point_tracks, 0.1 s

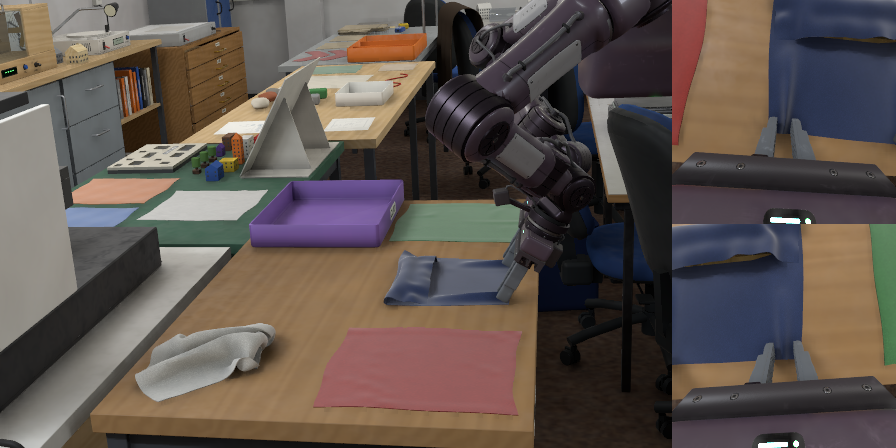R 320 61 1807, -43 83 36, 21 -30 93, 24. L 283 112 1645, -42 83 36, 20 -30 93, 17. Base. Camera 618, -7 -95 -29
0: (542.3, 201.4, 1.764)
1: (508.7, 260.0, 1.786)
2: (509.6, 252.1, 1.828)
10: (540.1, 230.8, 1.602)
11: (504.7, 286.2, 1.662)
12: (503.8, 294.3, 1.627)
base: (0.000, 0.000, 0.000)

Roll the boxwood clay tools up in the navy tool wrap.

0: (541.7, 202.4, 1.763)
1: (508.3, 260.2, 1.790)
2: (509.0, 254.0, 1.822)
10: (540.3, 232.3, 1.605)
11: (504.9, 288.1, 1.663)
12: (504.0, 295.5, 1.631)
